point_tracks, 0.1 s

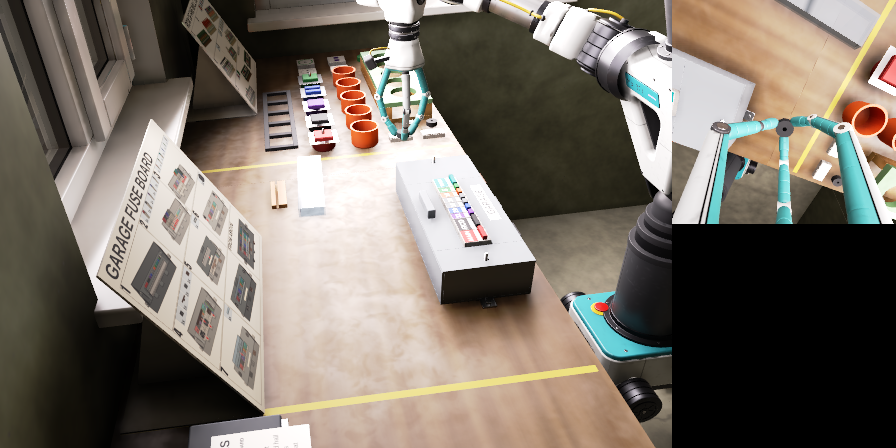R 145 -197 1300, 6 83 55, -1 -55 83, 21, tips 0 -16 199, 16 8 200, -15 8 200. Base. Camera 666, -6 -83 -56
0: (402.9, 76.7, 1.233)
1: (403.6, 134.9, 1.282)
2: (401.7, 126.7, 1.317)
3: (0.000, -0.016, 0.199)
4: (0.016, 0.008, 0.200)
5: (-0.015, 0.008, 0.200)
base: (0.000, 0.000, 0.000)

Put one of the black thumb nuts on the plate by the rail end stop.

0: (406.6, 73.2, 1.213)
1: (409.5, 130.6, 1.269)
2: (403.2, 126.0, 1.290)
3: (0.000, -0.008, 0.197)
4: (-0.001, -0.002, 0.193)
5: (-0.001, 0.002, 0.196)
